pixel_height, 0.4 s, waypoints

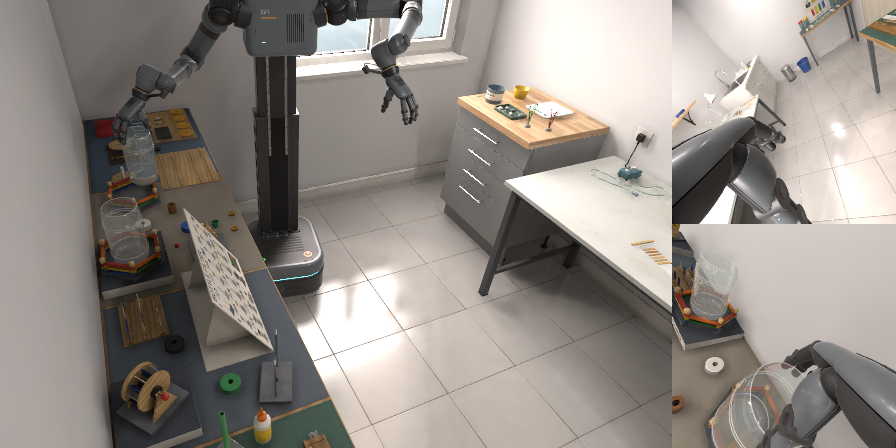R -695 852 1606, 0 100 1, -65 0 -76, 96, tips 17 -11 122, 29 102 125, 6 102 124, -17 94 121. L 257 722 1615, 1 100 1, -70 0 72, 96, tips 17 13 122, 29 -106 123, 6 -107 125, -18 -107 121. Base. Camera 1143, 3 61 80, 100 -6 0

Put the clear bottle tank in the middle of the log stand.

R120139268499500500486t500510502i500495501m500493501r500500500 L395114421
